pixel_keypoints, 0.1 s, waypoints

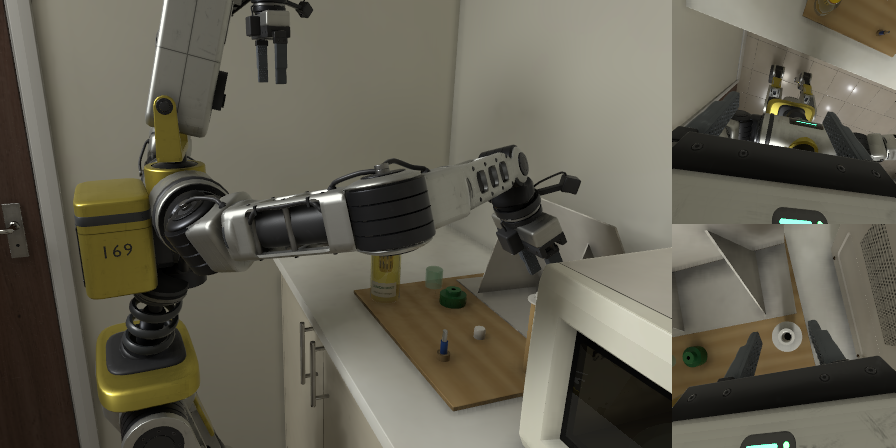R 346 82 842, 48 79 38, 28 28 -92, 61. L -130 -297 1038, 0 96 29, 41 27 -87, 110. Base. Camera 1428, 1 -96 -30

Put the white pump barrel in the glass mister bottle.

R683495505695570496720592515 L433185500 B499500500
